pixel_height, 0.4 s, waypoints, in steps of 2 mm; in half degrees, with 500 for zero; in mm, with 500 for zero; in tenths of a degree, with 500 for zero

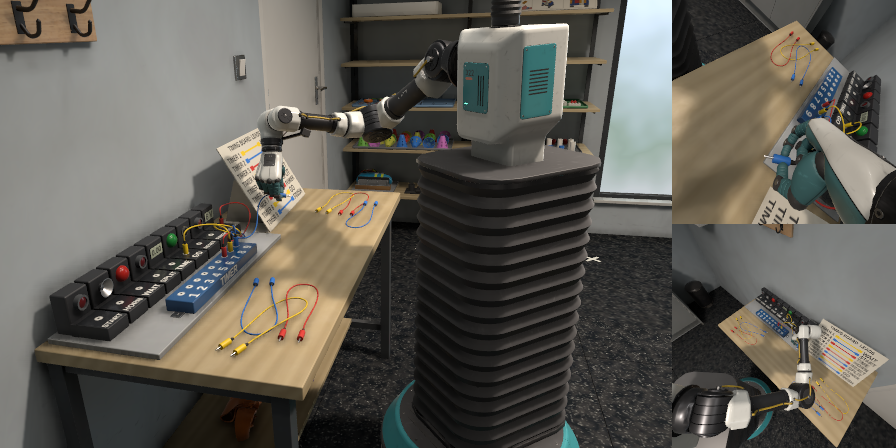R -179 461 1515, 8 97 24, -14 24 -96, 1, tips 18 34 107, 20 56 108, 6 45 63, -10 43 56, -22 42 51. Base. Camera 1307, -1 34 94, 100 3 0

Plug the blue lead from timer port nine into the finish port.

R256194431506501534499t502514492i501487492m500500501r500500500l501499500 B500500500
